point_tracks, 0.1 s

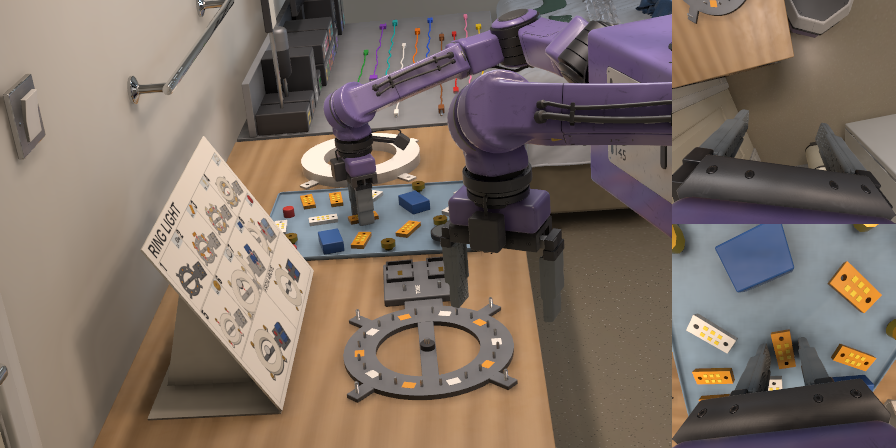R 50 -20 2089, 12 91 41, 25 37 -89, 40. L 180 80 1195, 11 90 41, 87 11 -48, 94. Base. Camera 868, -12 -90 -41
0: (354.4, 152.4, 2.041)
1: (357.3, 206.5, 2.116)
2: (366.0, 218.2, 2.062)
10: (497.5, 195.4, 1.146)
11: (555.2, 305.8, 1.168)
12: (454.5, 290.8, 1.223)
base: (0.000, 0.000, 0.000)

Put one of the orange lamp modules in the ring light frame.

0: (354.5, 152.3, 2.041)
1: (358.9, 208.6, 2.106)
2: (364.3, 215.8, 2.073)
10: (497.7, 195.3, 1.146)
11: (555.4, 305.7, 1.168)
12: (454.6, 290.6, 1.223)
